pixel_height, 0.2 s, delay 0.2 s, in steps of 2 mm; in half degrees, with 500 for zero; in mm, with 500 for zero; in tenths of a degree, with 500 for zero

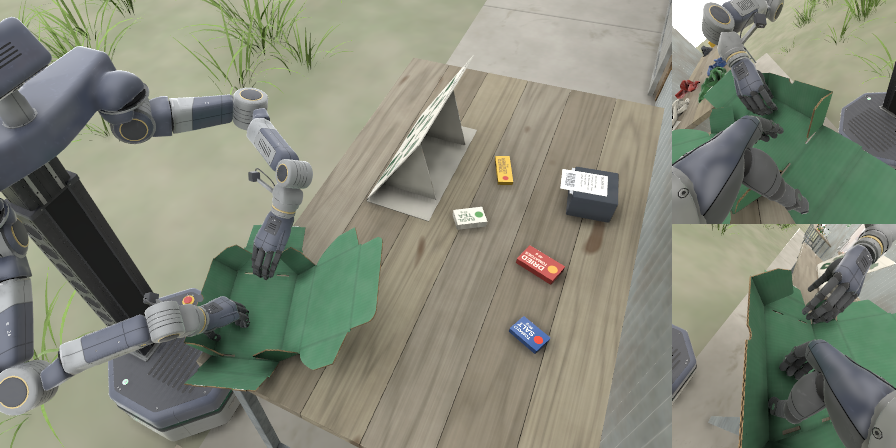R -361 1084 609, 0 100 -1, 60 1 80, 43, tips 15 18 124, 21 77 125, 4 76 125, -12 76 121, -27 78 110. L -257 1036 788, -9 99 8, 50 -3 86, 96, tips 15 12 123, 21 -106 124, 4 -107 125, -13 -107 121, -28 -105 102. Base. Camera 1922, -7 76 64, 100 9 0

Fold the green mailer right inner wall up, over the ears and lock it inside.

R224329413498502502498t503504500i500499500m500499500r500500500l500501500 L270253443t500500500i500501500m500500500r500500500l500500500 B500500500
